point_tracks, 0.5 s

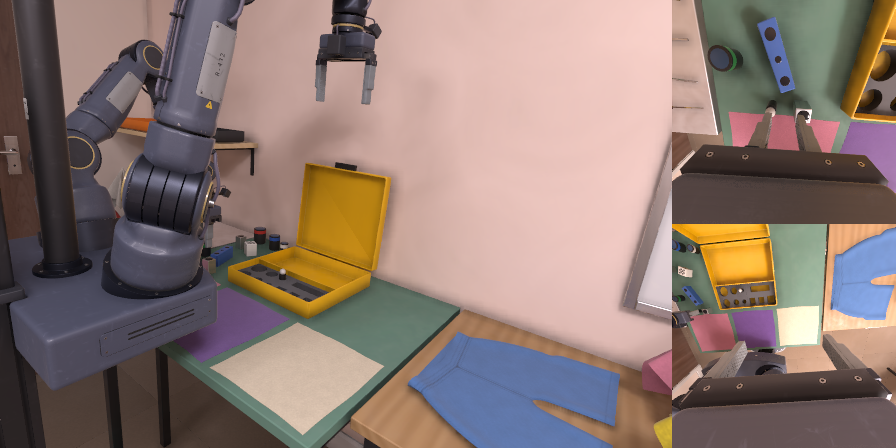R 14 -269 836, -8 96 27, 79 22 -56, 110. L -407 55 1218, -8 96 27, 79 22 -57, 34. Base. Camera 502, 8 -96 -27
0: (346.4, 34.5, 0.804)
1: (317.8, 94.8, 0.872)
2: (367.1, 97.4, 0.799)
10: (202.8, 202.9, 1.186)
11: (208.6, 242.9, 1.203)
12: (198.0, 238.6, 1.233)
base: (0.000, 0.000, 0.000)

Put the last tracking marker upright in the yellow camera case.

0: (346.6, 34.7, 0.804)
1: (318.0, 94.9, 0.873)
2: (367.3, 97.5, 0.799)
10: (196.4, 219.2, 1.209)
11: (202.1, 258.2, 1.226)
12: (191.9, 253.5, 1.256)
